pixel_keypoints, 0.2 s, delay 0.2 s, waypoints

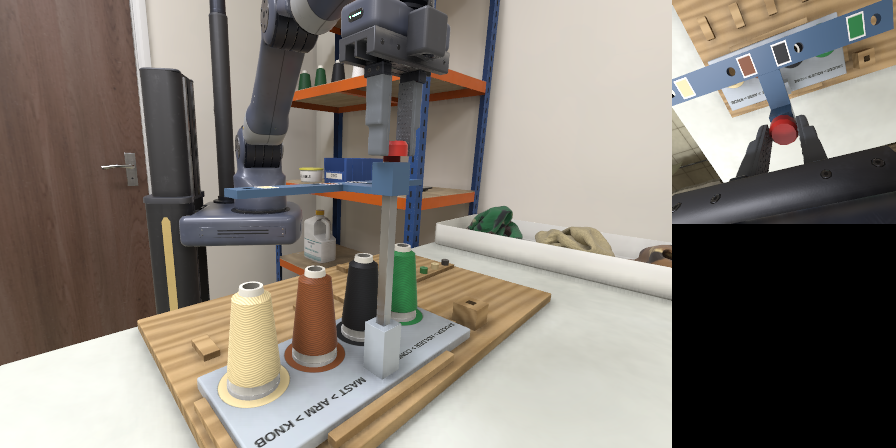R 59 -83 338, -2 98 21, 77 -12 62, 31. Base. Camera 284, 2 -98 -21

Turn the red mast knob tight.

R562188498535378488574381507 B501500500
